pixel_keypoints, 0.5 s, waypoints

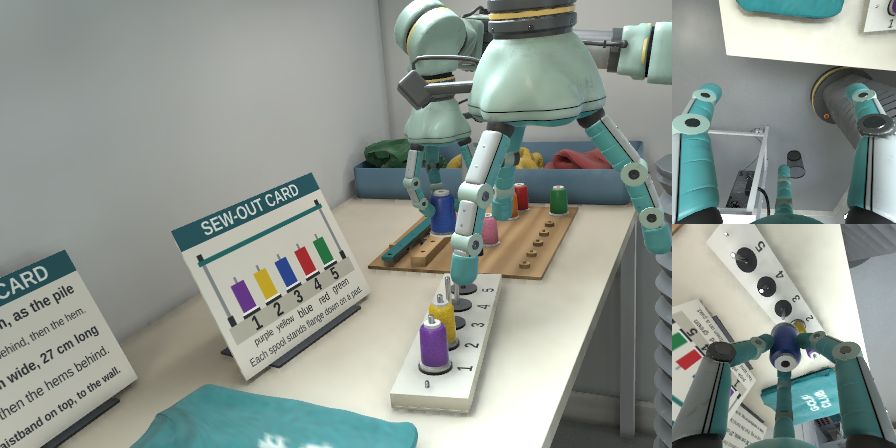R 152 -31 1035, 11 95 29, 8 28 -96, 31, tips 0 -22 147, 21 12 146, -22 13 146. L 155 8 550, 11 95 29, -12 -28 95, 142, tips 0 82 147, 71 -41 147, -71 -41 147. Camera 506, -11 -95 -29

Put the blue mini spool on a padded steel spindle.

R602425526606537518611548533t500509497i489494496m511494496 L695277501664473500749566501
